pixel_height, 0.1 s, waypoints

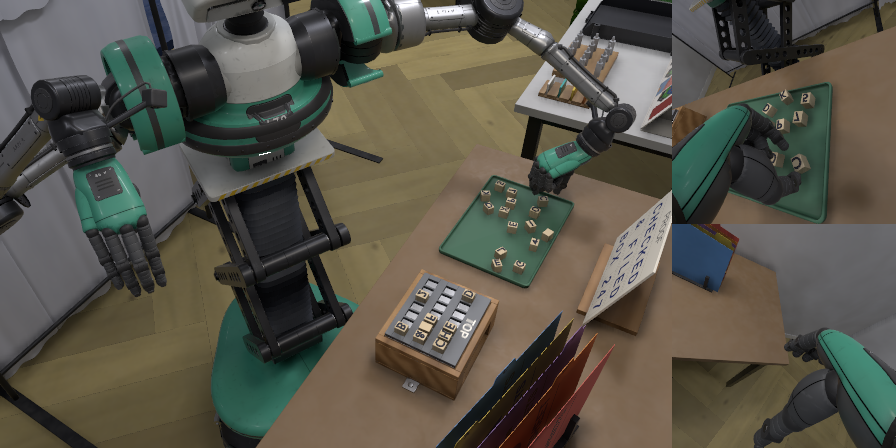R -291 589 561, 0 100 0, 48 0 -88, 96, tips 15 -12 123, 21 106 124, 4 106 125, -13 107 122, -28 104 102. L 425 903 1012, 0 100 -1, 100 0 -2, 18, tips 15 -24 124, 15 -69 126, 7 -44 74, -10 -40 66, -21 -39 60. Base. Camera 954, -3 70 72, 100 5 0

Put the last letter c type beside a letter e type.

R144251366501500500500t500500500i500500500m500500500r500500500 L545189049500501499501t500500500i500500500m500500500r500500500l500500500 B500500500
